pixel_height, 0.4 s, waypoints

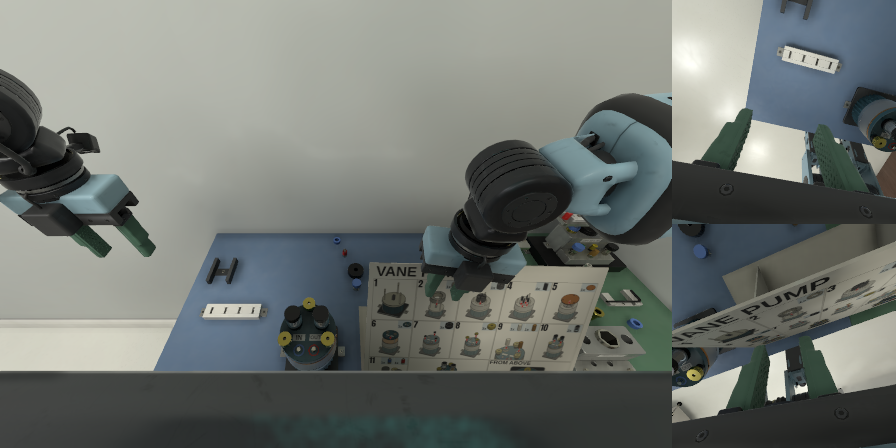R 174 354 194, -1 100 0, 99 1 -16, 30. L -331 294 234, 0 100 0, 100 0 2, 60. Base. Head 0 46. Camera 622, 0 72 70, 100 0 0

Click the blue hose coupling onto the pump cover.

R502298256499487500500 L122247328500500500500 B500500500
